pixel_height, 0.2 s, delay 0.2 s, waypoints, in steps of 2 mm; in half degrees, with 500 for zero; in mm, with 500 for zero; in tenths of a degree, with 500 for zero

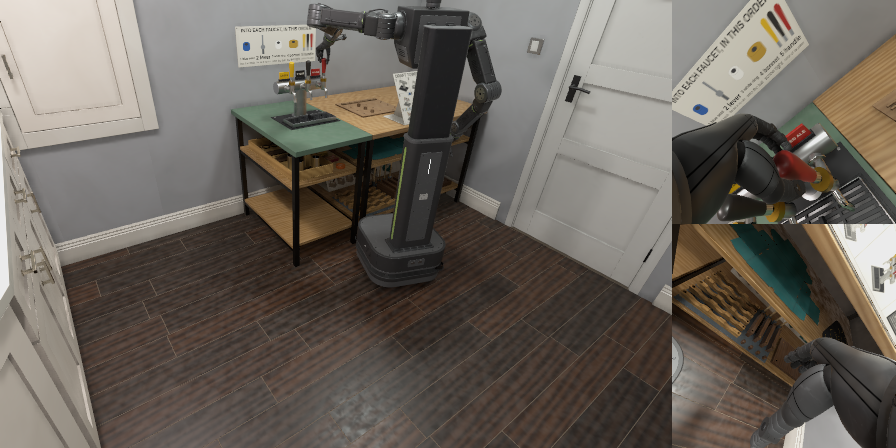R 683 855 2123, 20 98 -2, -41 10 91, 81, tips 13 -10 103, 18 89 104, 3 90 105, -11 90 102, -24 88 86. L -45 431 2338, 2 100 -1, 64 -2 -77, 37, tips 13 -14 105, 20 -64 106, 6 -64 105, -8 -34 56, -18 -32 50. Base. Camera 1515, 3 55 84, 100 -5 0

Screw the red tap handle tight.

R445152330501501501500t500500500i500500500m500500500r500500500l500500500 L323060543501484502501t500501500m500500500r500500500l501500499 B500500500
